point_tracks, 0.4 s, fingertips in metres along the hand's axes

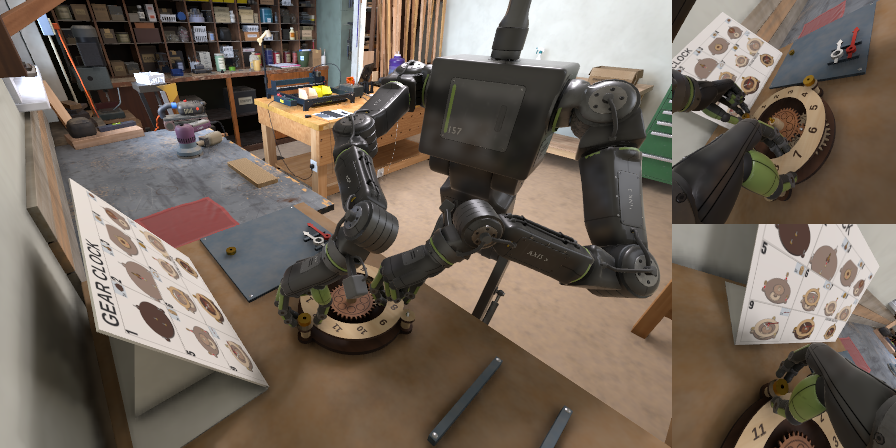R -56 170 567, -1 84 55, -100 -5 6, 27, tips 14 25 124, 24 67 125, 6 68 126, -10 43 57, -22 41 51. L 120 149 632, -4 84 54, 100 6 -2, 26, tips 15 -27 124, 24 -67 125, 6 -68 125, -10 -43 56, -22 -42 51. Base. Camera 1362, 2 -84 -54
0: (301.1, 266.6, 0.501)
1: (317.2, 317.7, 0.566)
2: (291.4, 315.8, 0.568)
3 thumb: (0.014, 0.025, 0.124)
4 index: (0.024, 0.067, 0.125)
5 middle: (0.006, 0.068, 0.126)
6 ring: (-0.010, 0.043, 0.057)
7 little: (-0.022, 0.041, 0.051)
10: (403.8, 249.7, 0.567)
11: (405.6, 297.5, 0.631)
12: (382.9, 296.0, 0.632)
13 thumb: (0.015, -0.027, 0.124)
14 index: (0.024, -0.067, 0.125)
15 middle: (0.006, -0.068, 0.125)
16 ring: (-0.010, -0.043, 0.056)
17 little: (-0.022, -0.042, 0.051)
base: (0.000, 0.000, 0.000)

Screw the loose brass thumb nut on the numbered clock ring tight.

0: (300.6, 266.4, 0.502)
1: (316.3, 310.9, 0.579)
2: (290.9, 322.3, 0.557)
3 thumb: (0.014, 0.024, 0.124)
4 index: (0.024, 0.069, 0.125)
5 middle: (0.006, 0.070, 0.126)
6 ring: (-0.010, 0.041, 0.064)
7 little: (-0.021, 0.040, 0.057)
10: (403.6, 249.8, 0.567)
11: (401.8, 297.3, 0.631)
12: (386.5, 296.3, 0.632)
13 thumb: (0.016, -0.044, 0.119)
14 index: (0.023, -0.059, 0.123)
15 middle: (0.006, -0.061, 0.122)
